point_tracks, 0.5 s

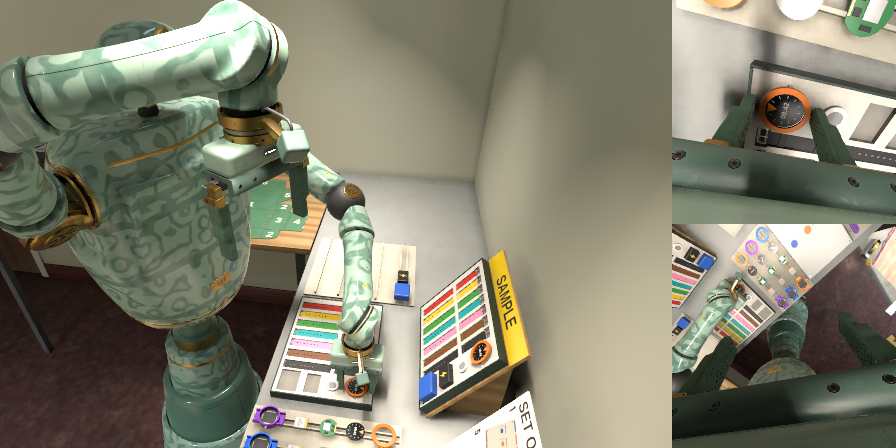R -87 3 549, 3 85 53, -64 43 -64, 110. L 47 366 994, 1 84 55, -99 -9 15, 59. Base. Camera 885, -1 -84 -55
0: (252.7, 134.1, 0.485)
1: (301.1, 204.5, 0.591)
2: (224.2, 249.8, 0.507)
10: (356.7, 348.1, 0.928)
11: (338.4, 381.6, 1.000)
12: (373.1, 386.6, 0.988)
base: (0.000, 0.000, 0.000)

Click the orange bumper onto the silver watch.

10: (357.0, 343.4, 0.920)
11: (338.9, 377.6, 0.991)
12: (373.2, 382.4, 0.980)
